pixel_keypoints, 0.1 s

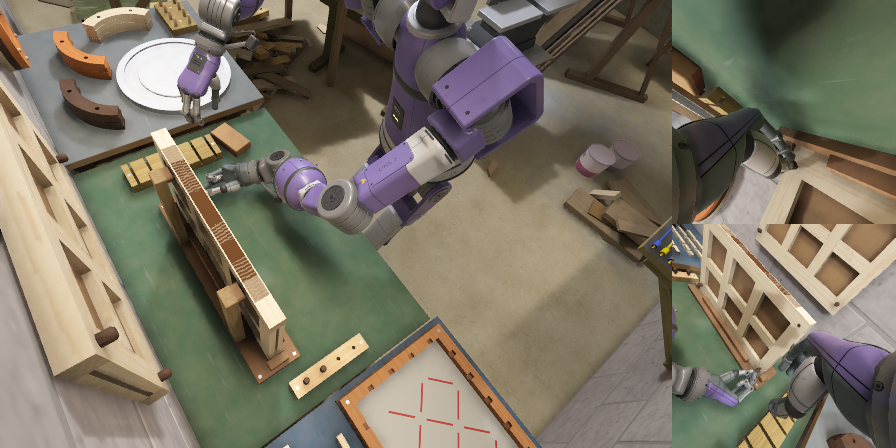R -306 -264 890, -15 50 85, -49 71 -50, 44, tips 15 17 124, 24 76 125, 7 76 125, -10 40 66. L -354 -83 1009, -81 44 -39, 54 29 -79, 0, tips 15 -41 124, 24 -50 125, 6 -49 125, -10 -40 62. Base. Camera 927, 15 -50 -85

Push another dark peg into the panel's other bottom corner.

R362268500380320502360345498t500500500i500501500r500500499 L405430494t501496499i499502500m500501500r500499498 B500500500
